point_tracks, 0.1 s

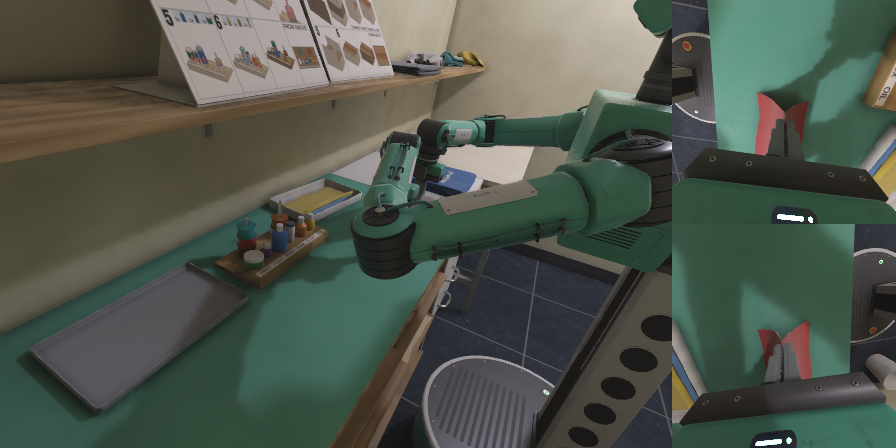R 258 -81 1140, -11 88 47, 85 33 -42, 2. L 141 -2 970, -10 88 47, -85 -32 41, 2. Base. Camera 546, 10 -87 -48
0: (425.0, 160.9, 1.083)
1: (413.2, 196.2, 1.144)
2: (419.9, 198.3, 1.135)
10: (395.5, 180.6, 0.913)
11: (383.7, 220.8, 0.974)
12: (391.4, 223.5, 0.965)
base: (0.000, 0.000, 0.000)

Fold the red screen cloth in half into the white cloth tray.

0: (426.3, 153.8, 1.074)
1: (414.8, 189.9, 1.134)
2: (420.8, 191.8, 1.126)
10: (396.6, 172.3, 0.904)
11: (385.1, 213.6, 0.964)
12: (391.9, 216.0, 0.956)
